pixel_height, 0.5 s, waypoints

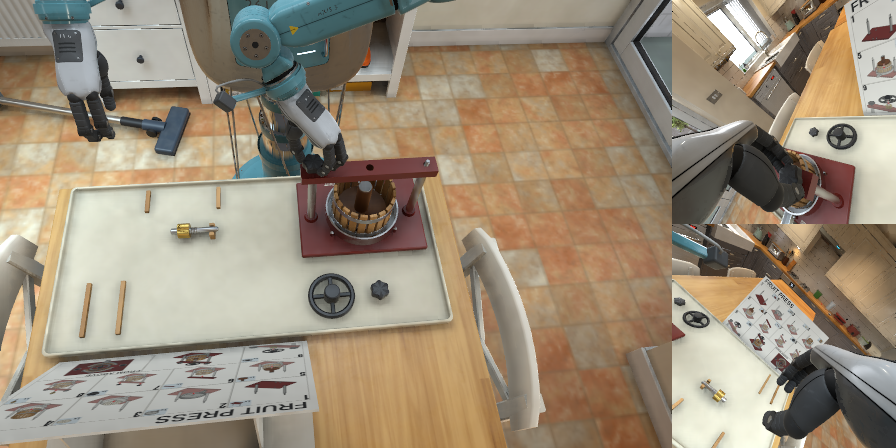R -306 570 482, 0 100 0, 9 0 -100, 39, tips 15 20 124, 22 74 126, 4 73 125. L 4 649 471, 0 100 0, -87 0 48, 26, tips 16 -24 124, 21 -65 126, 4 -65 125. Base. Camera 860, 6 88 48, 100 -6 0

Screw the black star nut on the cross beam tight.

R106116289500500500501t500499500i500500500m500500500 L312161209501633500485t501477493i499516495m500509497 B500500500
